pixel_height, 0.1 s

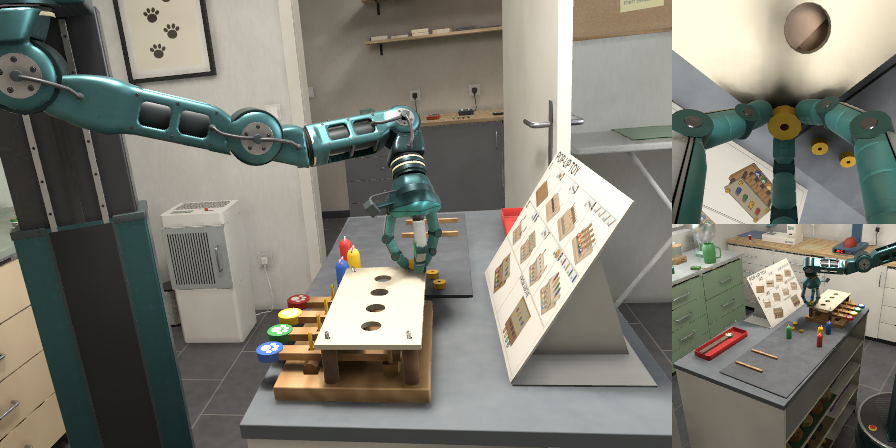R 109 354 932, 0 100 0, -8 0 100, 21, tips 0 -19 152, 17 10 152, -16 9 152. Base. Camera 466, -3 28 96, 100 10 0

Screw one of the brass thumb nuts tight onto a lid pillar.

R415260112500479500503t500499500i501500500m500500500 B500500500
